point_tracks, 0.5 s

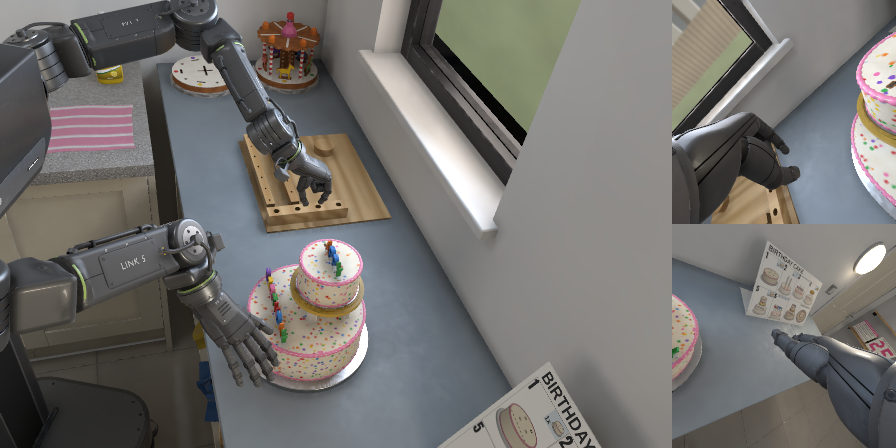R -160 196 922, -13 74 67, 84 44 -33, 26, tips 58 74 72, 27 109 92, 5 116 97, -17 109 93, -38 93 80. L -48 -49 1255, -10 73 67, -95 12 -28, 10, tips 13 -23 105, 13 -56 105, 5 -37 62, -8 -34 55, -18 -33 50. Base. Camera 1909, 12 -74 -67
0: (233.7, 298.2, 0.843)
1: (221.3, 340.8, 0.930)
2: (244.4, 355.8, 0.915)
3: (0.058, 0.074, 0.072)
4: (0.027, 0.109, 0.092)
5: (0.005, 0.116, 0.097)
6: (-0.017, 0.109, 0.093)
7: (-0.038, 0.093, 0.080)
10: (317.2, 154.0, 1.174)
11: (305.6, 200.6, 1.251)
12: (319.4, 199.0, 1.259)
13: (0.013, -0.023, 0.105)
14: (0.013, -0.056, 0.105)
15: (0.005, -0.037, 0.062)
16: (-0.008, -0.034, 0.055)
17: (-0.018, -0.033, 0.050)
base: (0.000, 0.000, 0.000)

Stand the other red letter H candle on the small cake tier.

0: (233.6, 298.0, 0.843)
1: (221.3, 340.6, 0.930)
2: (244.4, 355.6, 0.915)
5: (0.004, 0.116, 0.098)
7: (-0.038, 0.092, 0.080)
10: (303.6, 133.0, 1.302)
11: (293.4, 176.3, 1.378)
12: (305.7, 175.2, 1.386)
13: (0.013, -0.024, 0.105)
14: (0.012, -0.055, 0.105)
15: (0.005, -0.036, 0.062)
16: (-0.009, -0.034, 0.055)
